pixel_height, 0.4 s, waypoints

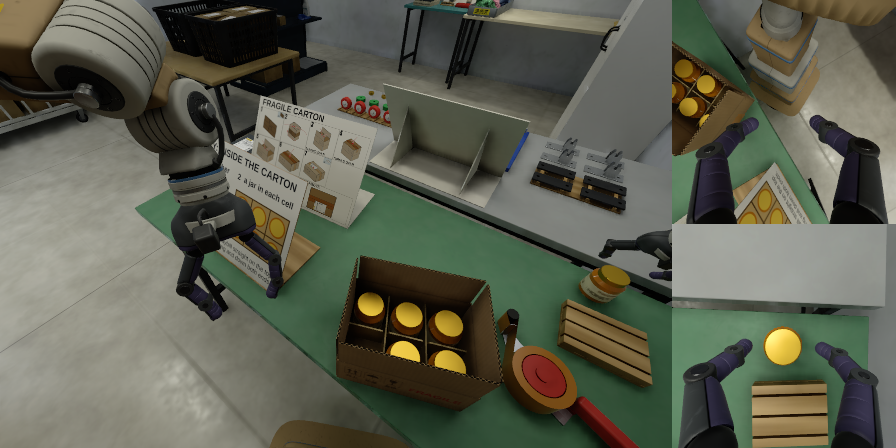R 649 504 356, 25 91 34, 80 0 -60, 74, tips 0 -45 146, 0 45 146. L -128 345 187, 17 90 -39, -91 0 -41, 60, tips 0 38 146, 0 -38 147. Base. Camera 627, 0 72 69, 100 0 0

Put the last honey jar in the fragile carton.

R622269102500501500494t500503500i500496500 L242298282500500500501t500499500i500501500 B500500500
